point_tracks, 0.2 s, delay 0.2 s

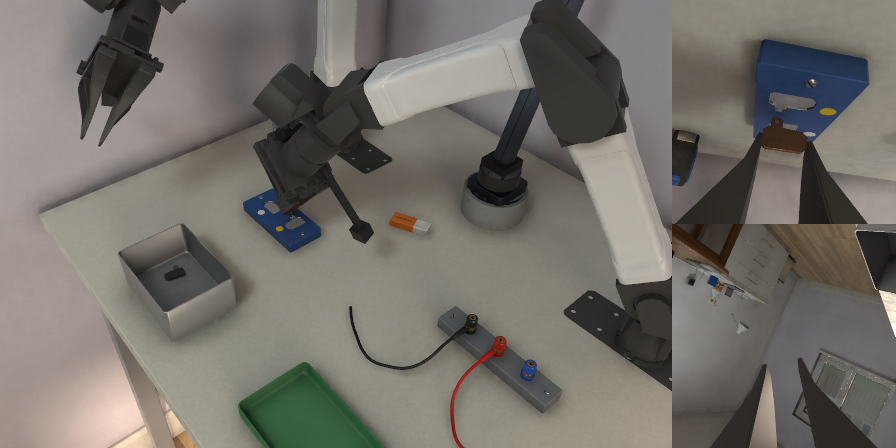R -313 -116 797, -10 90 -42, 81 32 49, 20. L -66 -30 930, -41 25 88, -78 40 -48, 29. Camera 643, 0 -75 -66
0: (115.9, 59.6, 0.847)
1: (77.1, 126.8, 0.787)
2: (108.1, 138.9, 0.807)
10: (322.7, 178.5, 0.825)
11: (278.0, 209.8, 0.918)
12: (304.6, 197.2, 0.942)

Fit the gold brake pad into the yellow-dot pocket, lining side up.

0: (116.1, 59.8, 0.847)
1: (77.3, 126.9, 0.787)
2: (108.3, 139.0, 0.807)
10: (321.3, 182.6, 0.829)
11: (277.6, 213.8, 0.923)
12: (303.2, 201.7, 0.946)
